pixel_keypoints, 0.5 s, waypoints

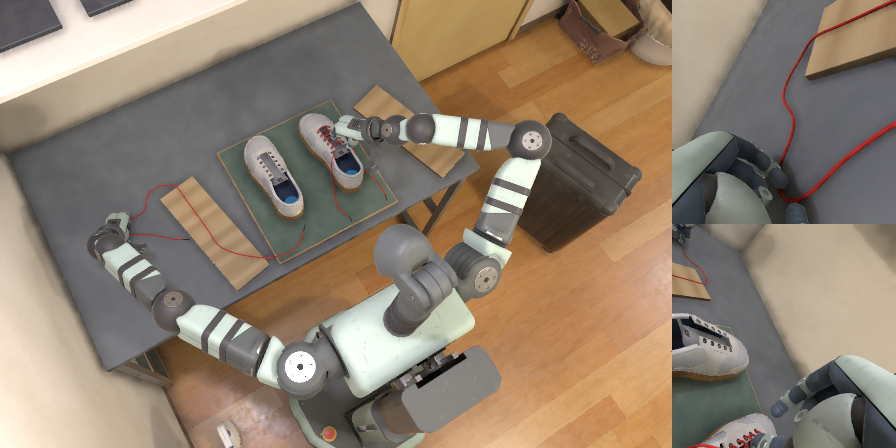R 12 -206 1451, -21 26 94, -84 -54 -4, 9, tips 13 24 105, 13 54 105, 5 37 63, -8 34 56. L -559 25 1550, -7 37 93, 12 93 -36, 9, tips 14 -24 91, 15 -55 92, 5 -36 59, -8 -34 54. Base. Camera 2260, 6 -35 -94

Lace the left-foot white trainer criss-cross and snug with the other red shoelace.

R515347500510382500498371500t500499500i500501500m500500499r500499499 L279484489292518489292500491t500501500i500499500m500500504r500500501 B500499500
